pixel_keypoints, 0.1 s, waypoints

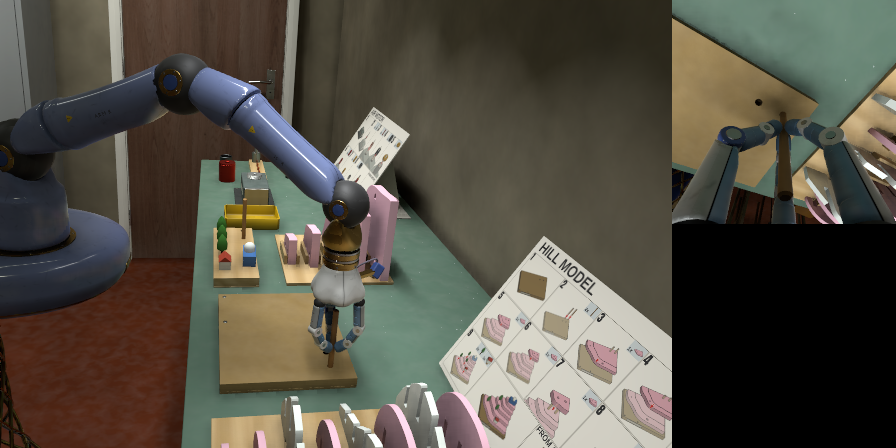R -6 203 988, -8 93 35, 20 36 -91, 5, tips 0 -11 146, 9 4 146, -9 5 146. Base. Camera 617, 9 -93 -36

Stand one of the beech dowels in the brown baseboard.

R502582500494671498496681503t500508496i491493494m510495494
